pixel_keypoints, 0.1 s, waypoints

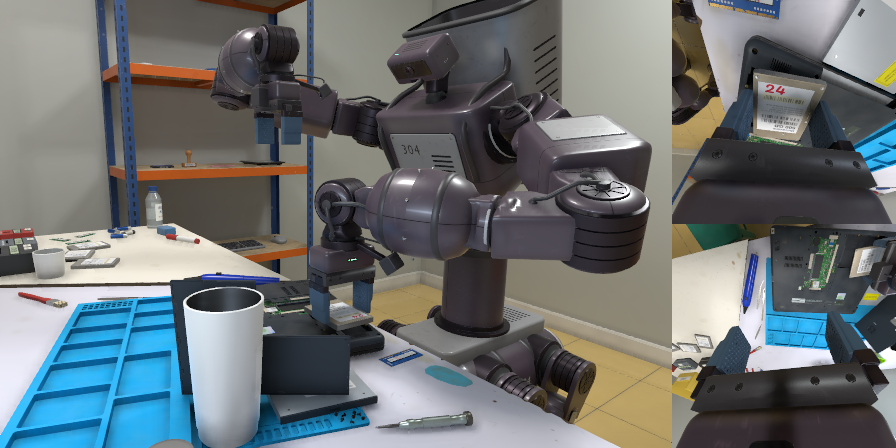R -115 -169 930, -1 98 18, 58 15 -80, 94. L 9 136 764, -1 98 18, -83 9 -55, 69. Camera 334, 1 -98 -18

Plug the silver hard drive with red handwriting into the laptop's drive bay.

R440276500 L507519526481630536527620515
